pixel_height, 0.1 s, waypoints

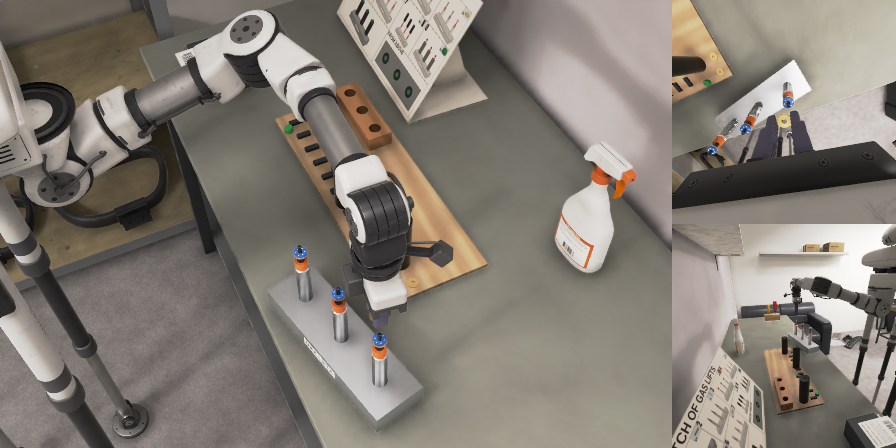R 17 970 618, -1 100 1, 27 1 -96, 19. Base. Camera 1209, -3 78 63, 100 4 0

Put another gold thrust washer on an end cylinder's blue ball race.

R378315232500501499496 B499500500
